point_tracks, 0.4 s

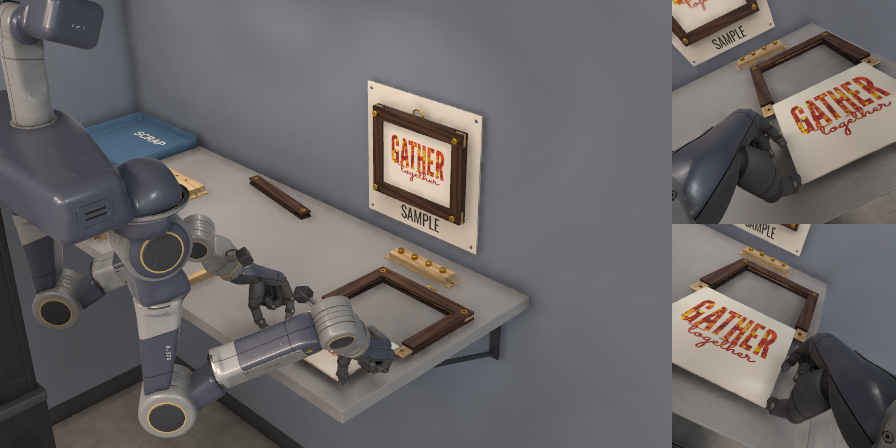R 34 261 1712, -18 75 64, 72 -35 60, 25, tips 16 19 125, 15 75 125, 6 43 74, -10 40 66, -21 39 60. L -115 187 1860, 22 95 23, -75 31 -58, 25, tips 15 -19 124, 15 -75 125, 6 -43 74, -10 -41 66, -21 -39 60. Base. Camera 1964, -3 -89 -46
0: (367.7, 323.9, 1.635)
1: (345.3, 375.2, 1.699)
2: (363.1, 364.3, 1.726)
3: (0.016, 0.019, 0.125)
4: (0.015, 0.075, 0.125)
5: (0.006, 0.043, 0.074)
6: (-0.010, 0.040, 0.066)
7: (-0.021, 0.039, 0.060)
10: (261.0, 261.5, 1.832)
11: (266.3, 324.3, 1.847)
12: (284.6, 315.6, 1.873)
13: (0.015, -0.019, 0.124)
14: (0.015, -0.075, 0.125)
15: (0.006, -0.043, 0.074)
16: (-0.010, -0.041, 0.066)
17: (-0.021, -0.039, 0.060)
base: (0.000, 0.000, 0.000)

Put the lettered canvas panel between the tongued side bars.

0: (366.4, 325.2, 1.639)
1: (345.7, 374.9, 1.707)
2: (362.6, 363.8, 1.732)
3: (0.021, 0.020, 0.124)
4: (0.016, 0.074, 0.125)
10: (261.5, 264.6, 1.831)
11: (268.9, 326.9, 1.847)
12: (286.8, 317.6, 1.873)
13: (0.015, -0.020, 0.124)
14: (0.016, -0.075, 0.125)
15: (0.006, -0.044, 0.074)
16: (-0.010, -0.041, 0.065)
17: (-0.021, -0.039, 0.059)
